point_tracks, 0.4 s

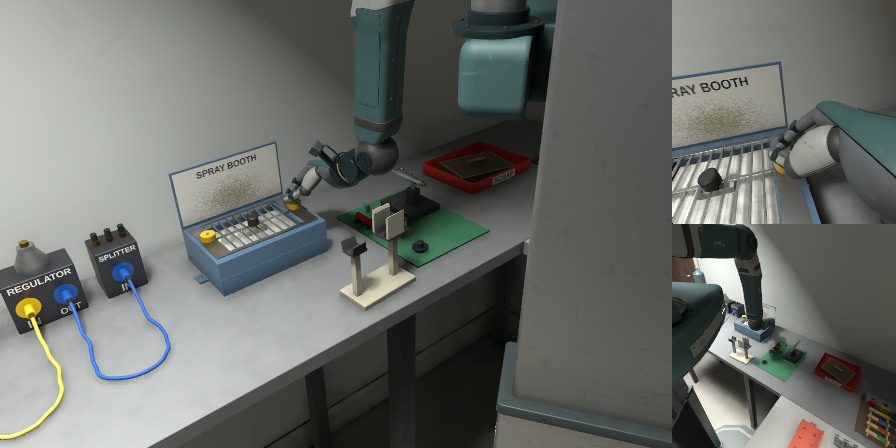R -91 -45 1110, -67 68 30, -10 -49 87, 0, tips 24 47 120, 21 56 124, 7 45 62. Camera 590, -7 -87 -49
0: (329.6, 158.0, 1.074)
1: (289.7, 202.7, 1.102)
2: (289.4, 198.2, 1.119)
3: (0.024, 0.047, 0.120)
4: (0.021, 0.056, 0.124)
5: (0.007, 0.045, 0.062)

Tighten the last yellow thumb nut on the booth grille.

0: (335.1, 158.7, 1.073)
1: (295.0, 203.3, 1.101)
2: (294.7, 198.8, 1.118)
3: (0.017, 0.051, 0.118)
4: (0.019, 0.042, 0.118)
5: (0.007, 0.045, 0.065)
